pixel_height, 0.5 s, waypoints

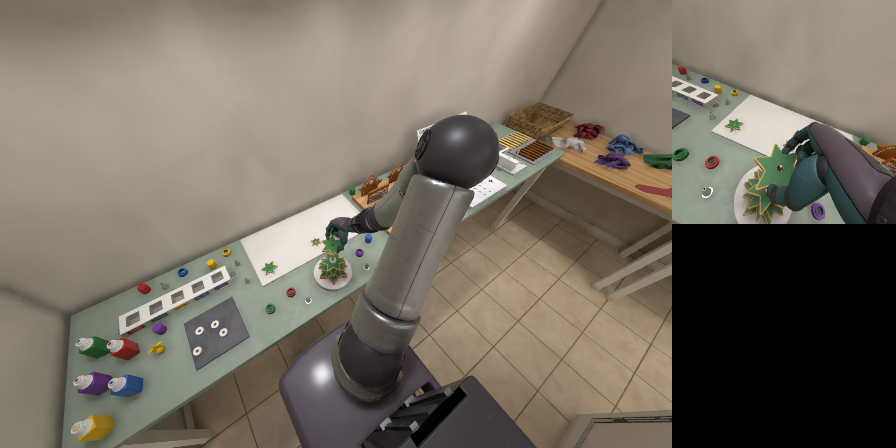R -10 672 490, -31 93 -21, -56 0 83, 31, tips 15 15 124, 15 77 125, 7 45 63, -10 42 56, -22 42 51. Base. Camera 890, 0 76 65, 100 0 0

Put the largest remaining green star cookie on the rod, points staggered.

R332254141500500500485t501512498i501488498m500500500r500499501l500500500
